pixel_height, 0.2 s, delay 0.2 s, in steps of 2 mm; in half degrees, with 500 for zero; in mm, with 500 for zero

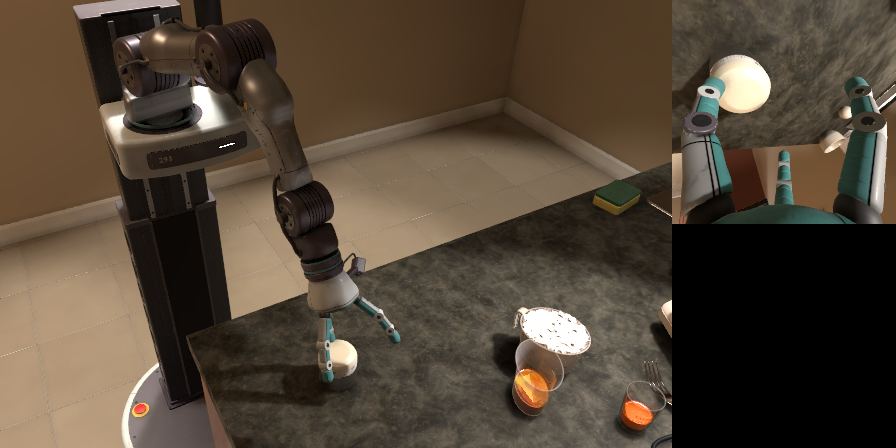R 26 688 600, 30 89 -35, 46 -45 -76, 119, tips 0 -67 124, 59 34 123, -59 34 123. Camera 1696, 0 60 80, 100 -1 0

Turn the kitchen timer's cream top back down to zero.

R359342500478438521500t500498499
